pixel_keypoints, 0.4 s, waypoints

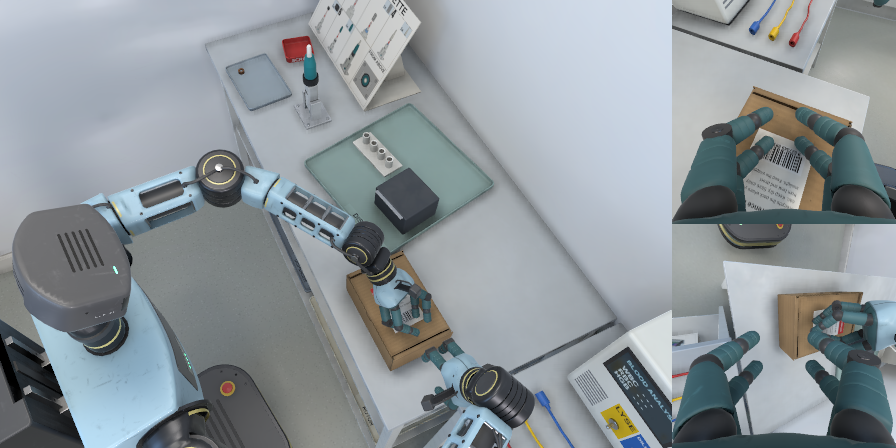R 199 275 997, -21 9 97, -38 -93 1, 49, tips 19 -33 131, 19 32 131, -19 33 131, -19 -33 131. L 166 205 1121, 51 76 41, -68 65 -35, 22, tips 19 19 131, 19 -19 131, -19 -19 131, -19 20 131. Base. Camera 1174, 0 -51 -86

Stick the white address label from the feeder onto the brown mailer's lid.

R633737501611745501596690501t500500500i500501500m500500500r500500500 L550583498570656496584632499t500505500i500494500m500494500r500505500 B500500500
